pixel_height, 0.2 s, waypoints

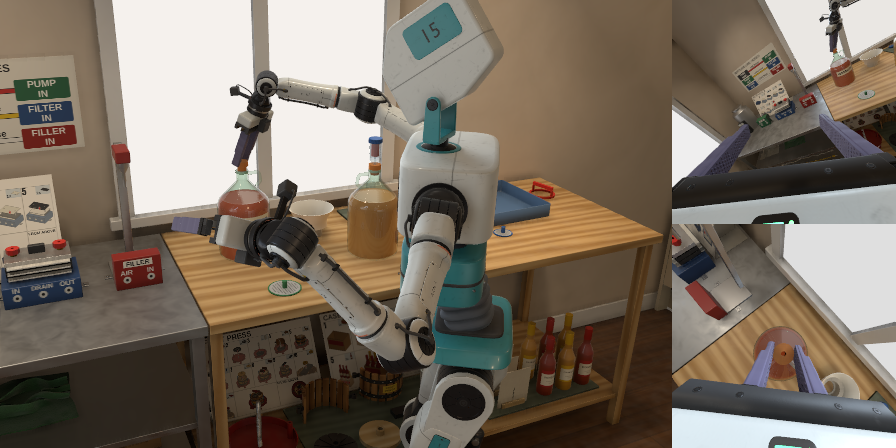R -281 643 2068, -35 92 17, 42 0 91, 36. L -212 498 1169, -59 27 77, 79 41 46, 128. Base. Camera 950, 0 38 92, 100 -1 0

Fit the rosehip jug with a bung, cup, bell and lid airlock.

R240159305500500500490 L213231452 B500500500
